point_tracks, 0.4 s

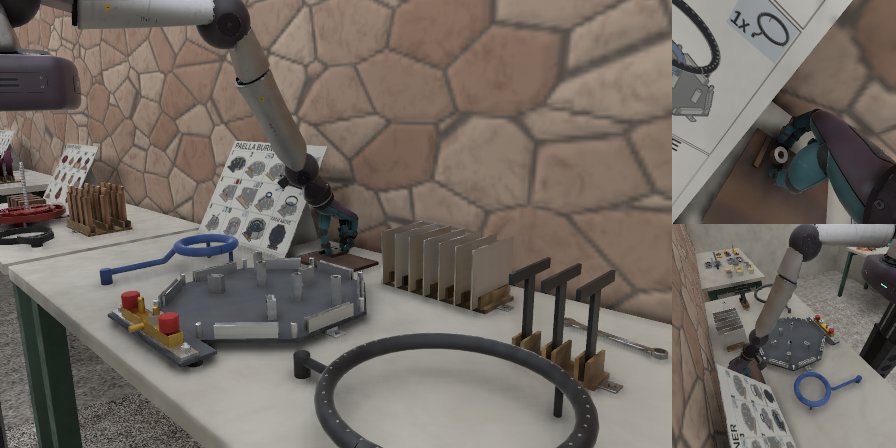R 1 60 1325, 2 98 22, 72 -17 67, 37, tips 15 21 124, 24 73 125, 6 72 125, -10 40 66, -21 39 59. Base. Camera 1189, -2 -98 -22
0: (334.4, 199.2, 1.299)
1: (327.1, 249.6, 1.306)
2: (343.8, 245.0, 1.344)
3: (0.015, 0.021, 0.124)
4: (0.024, 0.073, 0.125)
5: (0.006, 0.072, 0.125)
6: (-0.010, 0.040, 0.066)
7: (-0.021, 0.039, 0.059)
base: (0.000, 0.000, 0.000)

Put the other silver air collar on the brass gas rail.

0: (334.3, 199.6, 1.299)
1: (329.7, 249.3, 1.312)
2: (341.2, 246.1, 1.338)
3: (0.016, 0.035, 0.122)
4: (0.023, 0.066, 0.124)
5: (0.006, 0.066, 0.123)
6: (-0.010, 0.040, 0.063)
7: (-0.021, 0.039, 0.057)
